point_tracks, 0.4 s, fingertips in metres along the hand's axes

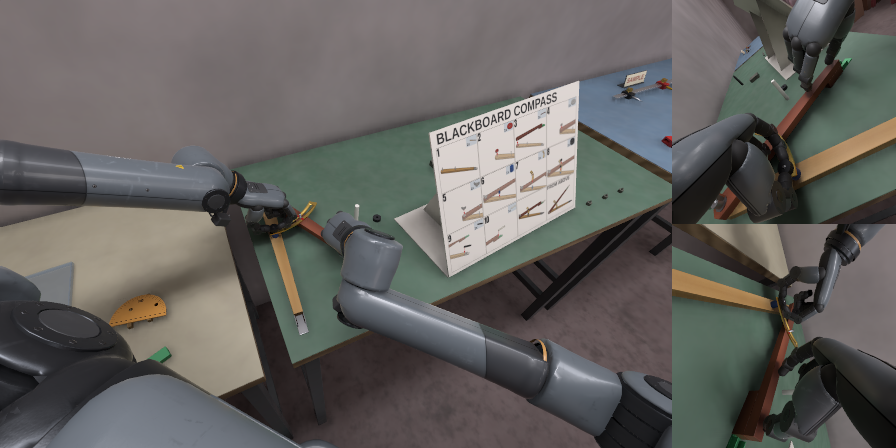R 33 44 656, 34 24 91, -70 -59 42, 35, tips 17 11 124, 27 82 125, 6 44 75, -13 40 67. L -138 9 708, 0 66 75, -87 37 -32, 6, tips 18 -29 107, 25 -59 109, 6 -45 64, -14 -43 57. Base. Head 25 49. Camera 570, 0 -66 -75
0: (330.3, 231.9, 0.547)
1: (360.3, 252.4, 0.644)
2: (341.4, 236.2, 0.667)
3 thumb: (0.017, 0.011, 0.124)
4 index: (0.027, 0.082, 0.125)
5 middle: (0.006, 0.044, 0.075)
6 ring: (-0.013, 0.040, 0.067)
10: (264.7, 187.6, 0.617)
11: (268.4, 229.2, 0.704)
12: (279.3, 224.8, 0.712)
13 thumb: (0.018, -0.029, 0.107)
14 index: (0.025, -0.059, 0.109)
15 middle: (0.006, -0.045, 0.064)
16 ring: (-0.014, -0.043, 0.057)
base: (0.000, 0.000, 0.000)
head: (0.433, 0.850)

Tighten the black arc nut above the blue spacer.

0: (332.1, 235.1, 0.557)
1: (361.3, 255.5, 0.654)
2: (342.8, 239.4, 0.677)
3 thumb: (0.024, 0.011, 0.123)
6 ring: (-0.013, 0.041, 0.067)
10: (266.9, 188.2, 0.620)
11: (271.1, 227.7, 0.709)
12: (279.9, 227.8, 0.709)
13 thumb: (0.020, -0.044, 0.100)
14 index: (0.024, -0.041, 0.097)
15 middle: (0.006, -0.045, 0.063)
16 ring: (-0.013, -0.042, 0.057)
